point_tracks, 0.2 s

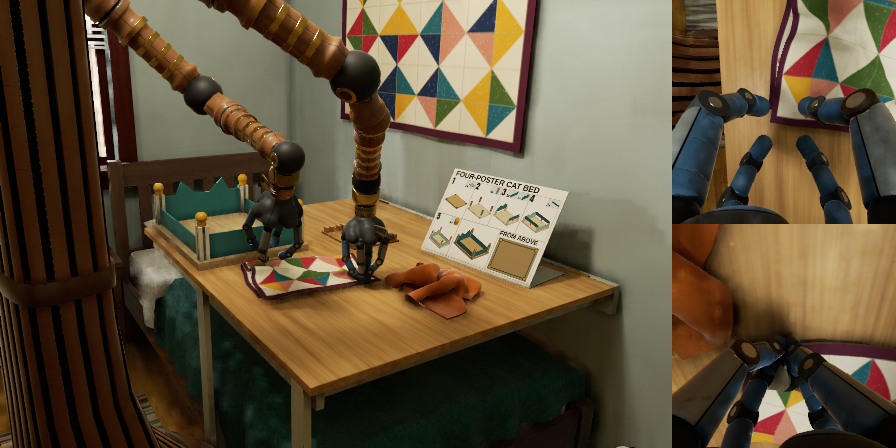R 80 148 1657, -1 96 28, -96 -9 25, 2, tips 0 -7 180, 7 3 183, 0 14 179, -12 -3 177. L -175 66 1529, -22 79 57, 26 -52 82, 50, tips 0 35 179, 35 0 179, 0 -34 179, -35 0 179. Base. Camera 645, 2 -96 -29
0: (363.9, 234.6, 1.623)
1: (366.5, 274.9, 1.654)
2: (359.1, 274.1, 1.660)
3: (0.000, -0.007, 0.180)
4: (0.007, 0.003, 0.183)
5: (0.000, 0.014, 0.179)
6: (-0.012, -0.003, 0.177)
10: (276.1, 211.6, 1.460)
11: (273.6, 240.9, 1.557)
12: (264.2, 255.4, 1.500)
13: (0.000, 0.035, 0.179)
14: (0.035, 0.000, 0.179)
15: (0.000, -0.034, 0.179)
16: (-0.035, 0.000, 0.179)
base: (0.000, 0.000, 0.000)

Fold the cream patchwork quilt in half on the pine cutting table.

0: (364.0, 233.7, 1.622)
1: (372.2, 274.6, 1.649)
2: (353.8, 272.5, 1.663)
3: (0.000, -0.033, 0.179)
4: (0.031, 0.000, 0.179)
5: (0.000, 0.036, 0.178)
6: (-0.036, 0.000, 0.178)
10: (276.1, 211.6, 1.460)
11: (273.6, 240.9, 1.557)
12: (264.2, 255.5, 1.500)
